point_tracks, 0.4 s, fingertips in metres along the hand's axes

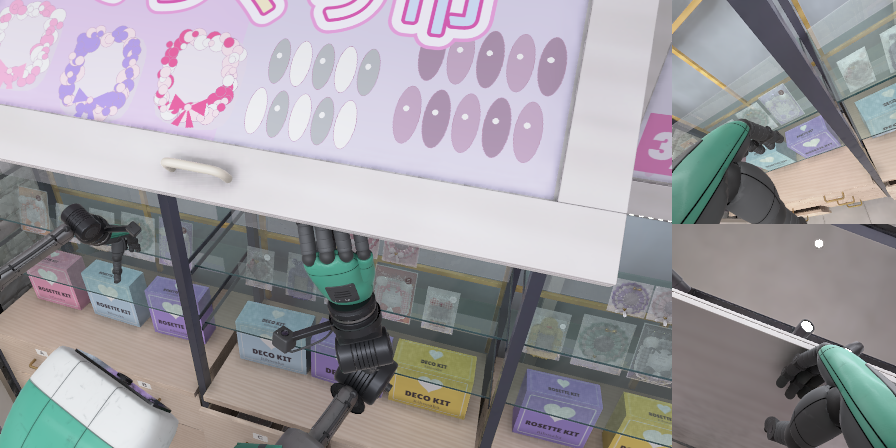R -23 -36 621, -13 -98 13, -19 -10 -98, 32, tips 15 22 124, 21 72 125, 4 65 125, -12 73 122, -28 75 109. L -515 95 1314, -2 82 58, -6 58 -81, 96, tips 15 12 123, 21 -106 124, 4 -106 125, -13 -107 122, -28 -104 102. Camera 965, 1 -81 -59
0: (328.4, 295.3, 0.606)
1: (319.6, 195.5, 0.647)
2: (309.7, 188.5, 0.596)
3 thumb: (0.015, 0.022, 0.124)
4 index: (0.021, 0.072, 0.125)
5 middle: (0.004, 0.065, 0.125)
6 ring: (-0.012, 0.073, 0.122)
7 little: (-0.028, 0.075, 0.109)
10: (114.9, 221.7, 1.245)
11: (116.4, 277.1, 1.267)
12: (134.4, 247.1, 1.361)
13 thumb: (0.015, 0.012, 0.123)
14 index: (0.021, -0.106, 0.124)
15 middle: (0.004, -0.106, 0.125)
16 ring: (-0.013, -0.107, 0.122)
17 little: (-0.028, -0.104, 0.102)

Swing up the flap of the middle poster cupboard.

0: (311.9, 300.3, 0.547)
1: (305.5, 190.9, 0.594)
2: (288.5, 180.5, 0.530)
3 thumb: (0.015, 0.021, 0.124)
5 middle: (0.004, 0.093, 0.125)
6 ring: (-0.012, 0.072, 0.122)
7 little: (-0.027, 0.075, 0.109)
10: (114.9, 221.6, 1.245)
11: (116.5, 277.0, 1.267)
12: (134.4, 246.9, 1.361)
